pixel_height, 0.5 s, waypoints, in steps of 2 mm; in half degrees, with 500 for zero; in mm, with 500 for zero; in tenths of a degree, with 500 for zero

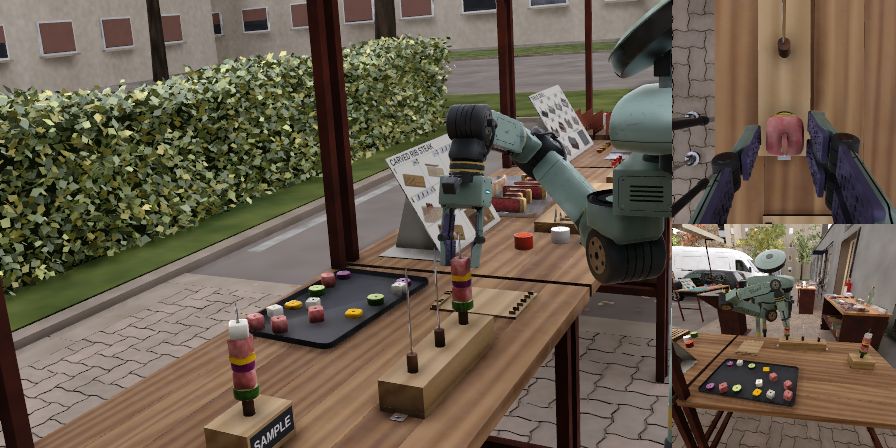R 192 435 1405, -15 96 -25, -86 0 51, 40. Base. Camera 1437, -2 24 97, 100 9 0

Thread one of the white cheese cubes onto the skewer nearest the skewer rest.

R460242515500500500504 B500500500
